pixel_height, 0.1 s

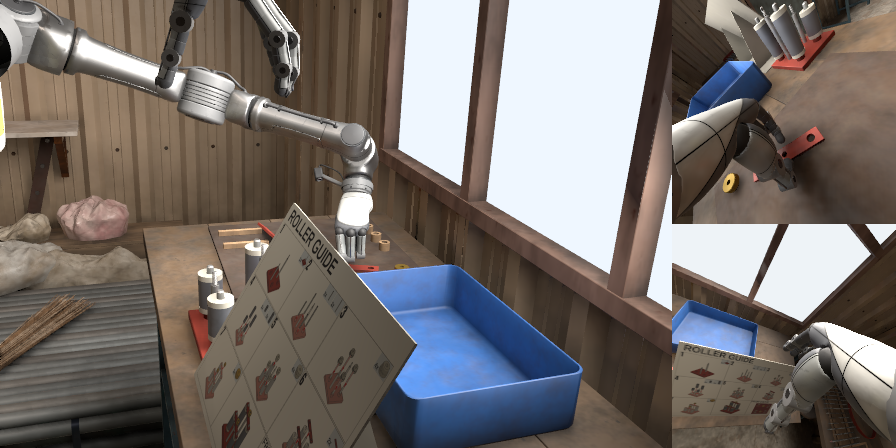R -110 99 717, 0 100 0, 100 0 -8, 104, tips 9 -10 133, 25 112 135, 7 113 135, -11 113 131. L 37 551 1308, 0 100 0, 7 0 100, 15, tips 16 -28 122, 18 -72 124, 7 -47 80, -11 -44 71. Base. Camera 569, 1 33 94, 100 -4 0

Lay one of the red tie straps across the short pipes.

R224076470 L343266013500500500494t501495500i500505500m500500500r500500499 B500500500
